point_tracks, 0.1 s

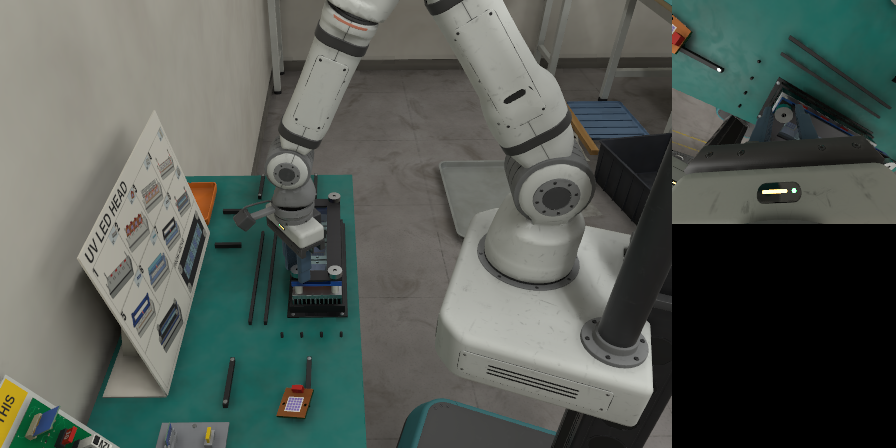R -68 79 1042, 1 79 61, -58 -49 65, 32. Base. Camera 1600, -1 -79 -61
0: (292.7, 213.8, 0.968)
1: (304.6, 275.9, 1.025)
2: (288.8, 260.1, 1.059)
base: (0.000, 0.000, 0.000)

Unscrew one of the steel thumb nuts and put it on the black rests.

0: (292.6, 213.9, 0.968)
1: (300.3, 270.6, 1.037)
2: (292.7, 265.3, 1.048)
